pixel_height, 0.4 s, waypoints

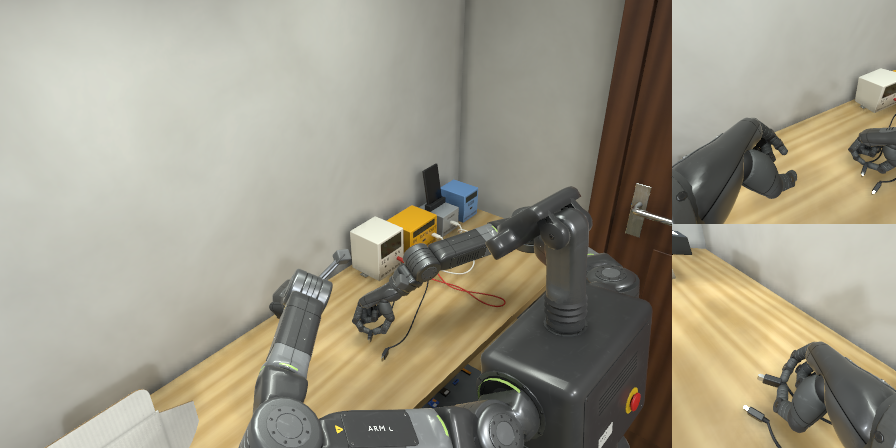R 14 972 1074, -14 92 -36, -93 0 36, 0, tips 18 36 107, 21 54 109, 6 45 63, -10 42 56, -22 42 51. L -116 781 940, 21 93 32, 69 9 -71, 14, tips 15 -27 124, 15 -68 125, 6 -43 74, -10 -40 66, -21 -39 60. Base. Camera 1012, -4 52 86, 100 7 0

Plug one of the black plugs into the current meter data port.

R377309089465539517500t501508496i500492495m500500500r500500500l500500500 L357282212503494504501t500501500i499500500m500500500r500500500l500500500 B500500500
